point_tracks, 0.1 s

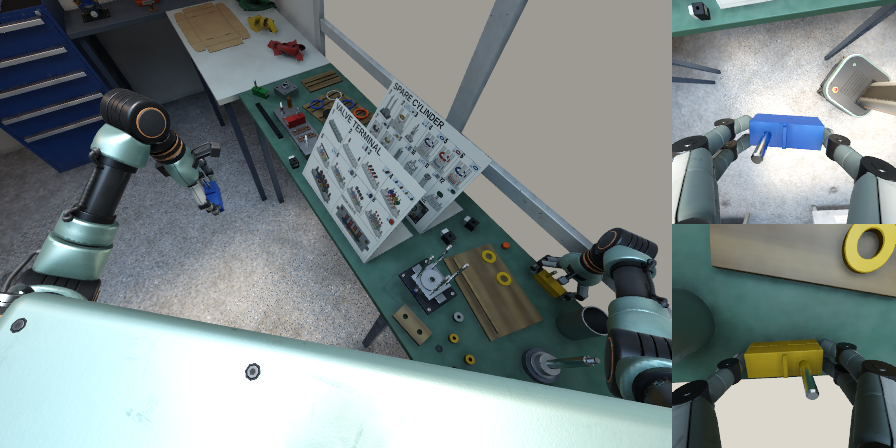R 623 170 786, 0 50 86, -50 -75 44, 76, tips 0 -47 146, 12 45 147, -12 46 147. L -298 -71 644, 8 43 90, 36 83 -43, 71, tips 0 47 146, 12 -42 146, -12 -42 147. Base. Camera 788, 0 -51 -86
0: (582.3, 266.7, 0.683)
1: (564.2, 296.0, 0.765)
2: (536.1, 268.2, 0.807)
3: (0.000, -0.047, 0.146)
4: (0.012, 0.045, 0.147)
5: (-0.012, 0.046, 0.147)
10: (179.0, 160.9, 0.536)
11: (212.7, 208.4, 0.624)
12: (206.4, 178.4, 0.663)
13: (0.000, 0.047, 0.146)
14: (0.012, -0.042, 0.146)
15: (-0.012, -0.042, 0.147)
base: (0.000, 0.000, 0.000)

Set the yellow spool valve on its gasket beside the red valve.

0: (582.1, 266.7, 0.683)
1: (561.0, 293.1, 0.770)
2: (538.6, 271.0, 0.803)
3: (0.000, -0.033, 0.144)
4: (0.012, 0.033, 0.146)
5: (-0.012, 0.035, 0.146)
10: (179.2, 160.6, 0.535)
11: (212.3, 205.6, 0.627)
12: (207.0, 180.5, 0.660)
13: (0.000, 0.035, 0.145)
14: (0.012, -0.032, 0.145)
15: (-0.012, -0.032, 0.146)
